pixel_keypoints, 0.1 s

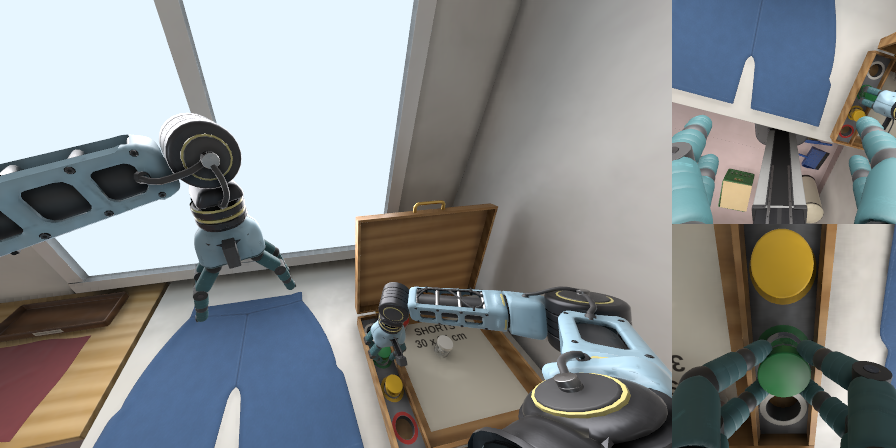R 136 362 639, 0 83 56, -98 10 -16, 19, tips 19 -17 130, 19 18 131, -19 20 131, -19 -20 131. L -144 104 361, 0 83 56, 90 -24 36, 112, tips 19 66 131, 19 -66 131, -19 -66 131, -19 66 131. Base. Head -26 34. Camera 730, 0 -83 -56

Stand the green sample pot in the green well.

R552655505550688503542690507t499509497i501484493m501484494r501516494 L390504499450575500365617500
